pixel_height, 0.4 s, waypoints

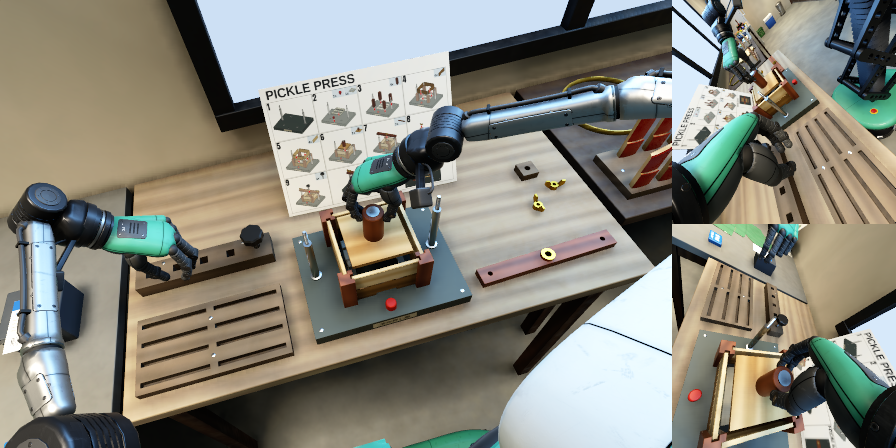R 8 609 458, -1 100 0, -97 -1 26, 33, tips 15 22 124, 24 70 126, 6 70 125, -10 43 56, -22 42 51. L -336 599 350, 0 100 0, -98 0 -22, 19, tips 15 -30 125, 24 -64 125, 7 -64 125, -9 -40 66, -22 -39 59. Base. Camera 796, -8 81 58, 100 10 0

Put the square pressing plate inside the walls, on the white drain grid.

R372227145500500500485t501515497i499492498m500492497r500500500l500500500 L173272197500500500499t500500499i500500500m500500500r500500500l500500500 B500500500
